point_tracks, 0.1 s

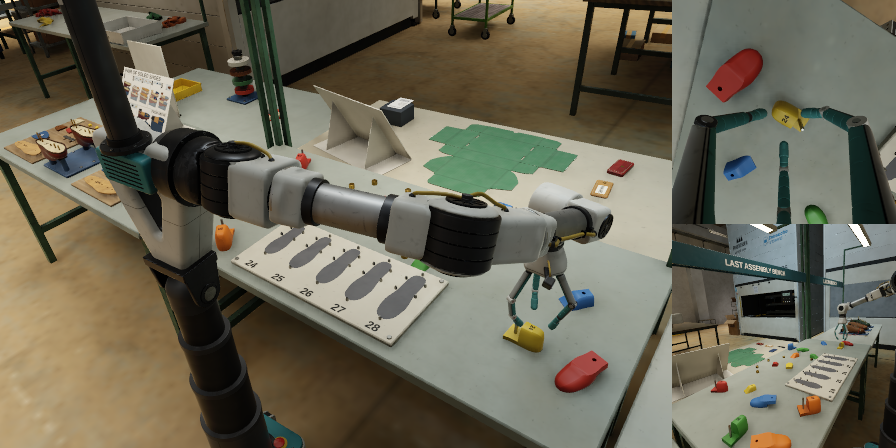R 439 205 1156, 10 82 56, -72 -33 61, 60, tips 0 -36 200, 32 18 200, -31 18 200. Base. Camera 954, -10 -82 -57
0: (541.2, 274.4, 1.088)
1: (552.0, 324.2, 1.132)
2: (517.5, 308.3, 1.180)
3: (0.000, -0.036, 0.200)
4: (0.032, 0.018, 0.200)
5: (-0.031, 0.018, 0.200)
base: (0.000, 0.000, 0.000)

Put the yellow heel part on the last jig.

0: (541.4, 275.2, 1.090)
1: (552.2, 324.9, 1.134)
2: (517.7, 308.9, 1.182)
3: (0.000, -0.037, 0.200)
4: (0.032, 0.018, 0.199)
5: (-0.031, 0.018, 0.199)
